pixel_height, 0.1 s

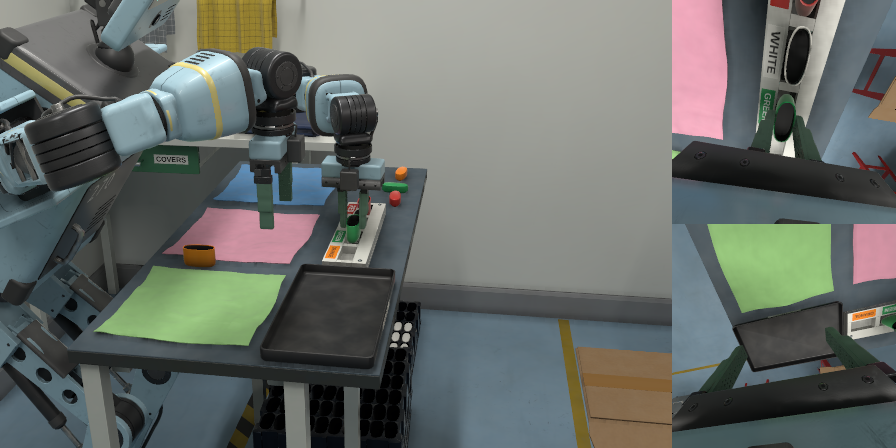R -99 454 1186, 0 100 0, 18 0 98, 110. L 24 583 1442, 0 100 1, 98 1 -22, 25. Base. Camera 642, -1 38 93, 100 2 0

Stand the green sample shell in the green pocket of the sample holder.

R276206188 L352222053500500500497 B500500500
